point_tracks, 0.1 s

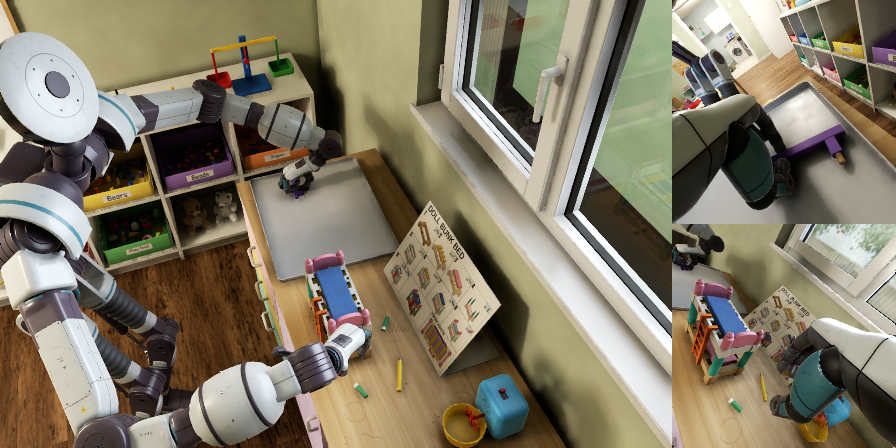R 33 322 1487, 15 57 81, 56 -72 41, 40, tips 22 28 153, 33 88 154, 9 88 154. L -153 -118 2318, -7 71 70, 96 -15 25, 1, tips 24 -41 132, 27 -70 135, 9 -54 84. Base. Camera 1564, -5 -70 -71
0: (341.6, 337.1, 1.390)
1: (342.0, 368.7, 1.474)
2: (355.8, 348.3, 1.499)
3: (0.022, 0.028, 0.153)
4: (0.033, 0.088, 0.154)
5: (0.009, 0.088, 0.154)
10: (294.6, 166.3, 2.234)
11: (296.5, 191.0, 2.321)
12: (291.0, 191.7, 2.316)
13: (0.024, -0.041, 0.132)
14: (0.027, -0.070, 0.135)
15: (0.009, -0.054, 0.084)
base: (0.000, 0.000, 0.000)

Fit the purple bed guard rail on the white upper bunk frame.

0: (334.9, 318.4, 1.421)
1: (337.2, 348.4, 1.509)
2: (349.1, 327.4, 1.533)
3: (0.021, 0.028, 0.153)
10: (295.3, 162.5, 2.213)
11: (296.5, 187.8, 2.299)
12: (291.3, 188.6, 2.293)
13: (0.025, -0.046, 0.130)
14: (0.028, -0.063, 0.132)
15: (0.009, -0.054, 0.081)
